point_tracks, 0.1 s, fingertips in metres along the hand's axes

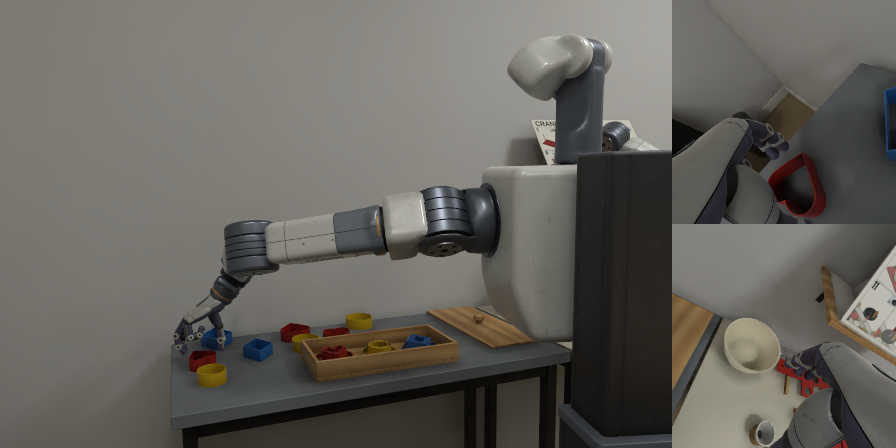R 657 -26 1367, 3 99 11, -6 -11 99, 96, tips 15 -12 123, 21 106 124, 4 106 125, -13 107 122, -28 104 102. L -333 306 1260, 3 99 11, 100 -4 5, 75, tips 15 -1 125, 24 -93 126, 6 -91 125, -10 -40 66, -22 -39 59. Base. Camera 1281, -3 -99 -11
0: (579.4, 168.8, 1.353)
1: (590.2, 215.4, 1.309)
2: (567.2, 211.6, 1.424)
3 thumb: (0.015, -0.012, 0.123)
4 index: (0.021, 0.106, 0.124)
5 middle: (0.004, 0.106, 0.125)
6 ring: (-0.013, 0.107, 0.122)
7 little: (-0.028, 0.104, 0.102)
10: (198.3, 298.7, 1.246)
11: (220.6, 344.8, 1.262)
12: (181.9, 346.7, 1.257)
13 thumb: (0.015, -0.001, 0.125)
14 index: (0.024, -0.093, 0.126)
15 middle: (0.006, -0.091, 0.125)
16 ring: (-0.010, -0.040, 0.066)
17 little: (-0.022, -0.039, 0.059)
base: (0.000, 0.000, 0.000)

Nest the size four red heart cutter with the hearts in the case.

0: (579.4, 168.8, 1.354)
1: (590.1, 215.4, 1.309)
2: (567.2, 211.6, 1.424)
10: (198.6, 304.6, 1.248)
11: (219.6, 350.6, 1.263)
12: (183.5, 352.5, 1.259)
13 thumb: (0.015, -0.004, 0.125)
14 index: (0.024, -0.090, 0.126)
15 middle: (0.006, -0.086, 0.125)
